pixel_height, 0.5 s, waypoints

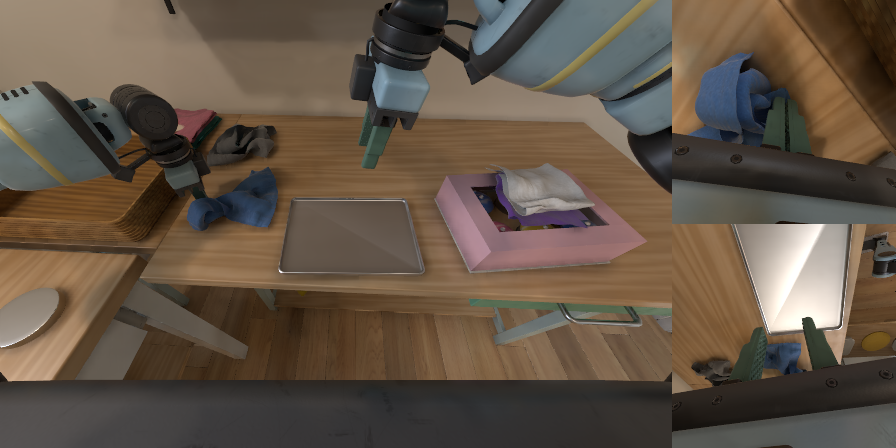R 49 198 299, -15 98 9, 4 9 -99, 40. L -308 384 365, 1 100 -1, -50 1 87, 2. Base. Head 0 52. Camera 400, 0 79 62, 100 0 0

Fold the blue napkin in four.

R367148202 L198191051500500500498 B500500500 E500500
